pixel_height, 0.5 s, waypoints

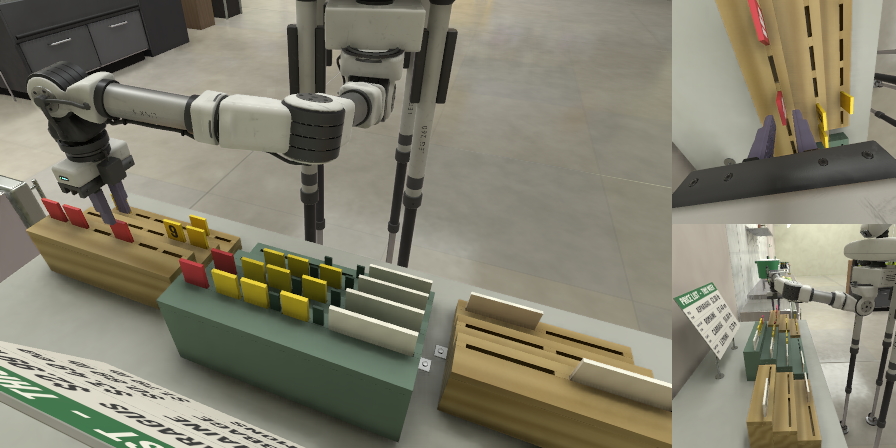R -391 444 562, 0 100 0, 35 0 94, 25. Base. Camera 623, 1 64 77, 100 -1 0

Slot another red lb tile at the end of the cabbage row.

R118225149500500501500 B500500500
